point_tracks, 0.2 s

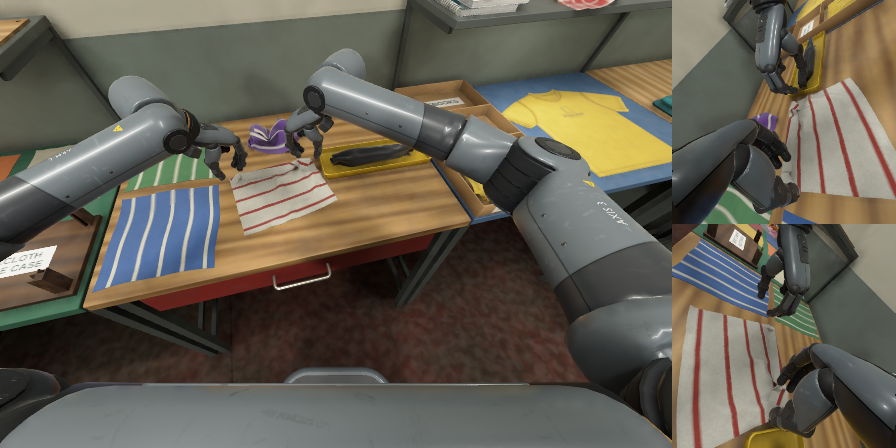R -73 -183 653, 10 52 85, -94 -24 26, 31, tips 16 23 124, 26 70 124, 6 71 124, -13 40 67. L -258 -132 616, -12 58 81, -57 63 -54, 30, tips 17 -24 124, 26 -70 124, 6 -70 124, -13 -40 67. Base. Head 0 55. Camera 1305, 0 -57 -82
0: (295.6, 109.3, 0.551)
1: (315.6, 153.1, 0.646)
2: (297.7, 149.9, 0.659)
3: (0.016, 0.023, 0.124)
4: (0.026, 0.070, 0.124)
5: (0.006, 0.071, 0.124)
6: (-0.013, 0.040, 0.067)
10: (215.6, 124.2, 0.519)
11: (219.9, 173.9, 0.602)
12: (236.3, 163.3, 0.629)
13: (0.017, -0.024, 0.124)
14: (0.026, -0.070, 0.124)
15: (0.006, -0.070, 0.124)
16: (-0.013, -0.040, 0.067)
base: (0.000, 0.000, 0.000)
head: (-0.001, 0.959)

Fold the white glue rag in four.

0: (299.3, 111.0, 0.549)
1: (318.1, 156.6, 0.640)
2: (301.0, 151.9, 0.657)
3: (0.017, 0.023, 0.124)
4: (0.025, 0.071, 0.124)
6: (-0.013, 0.040, 0.066)
10: (215.9, 127.5, 0.513)
11: (222.3, 179.0, 0.593)
12: (236.4, 166.8, 0.622)
13: (0.017, -0.023, 0.124)
14: (0.025, -0.070, 0.124)
16: (-0.013, -0.040, 0.066)
